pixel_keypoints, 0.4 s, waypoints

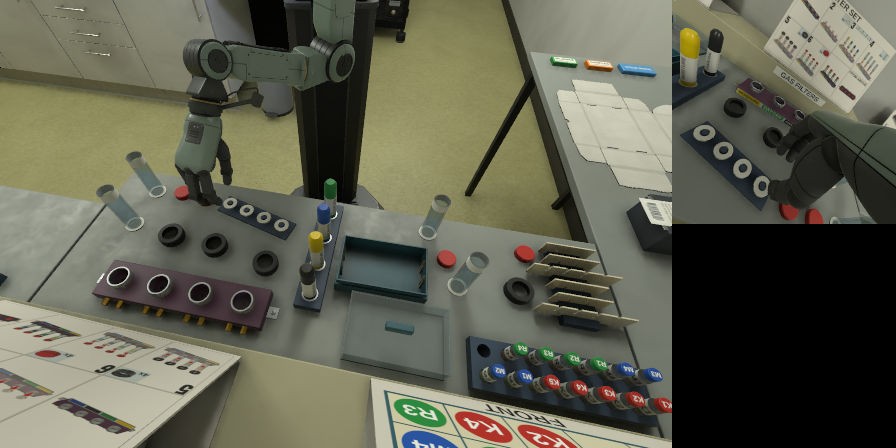R -267 -82 706, -1 58 82, -30 78 -55, 41, tips 20 26 149, 30 87 150, 8 86 150, -13 49 80. Base. Camera 622, 2 -57 -82

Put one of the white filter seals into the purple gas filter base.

R375400561398441553383470552t500500500i500500500m500500500r500500500
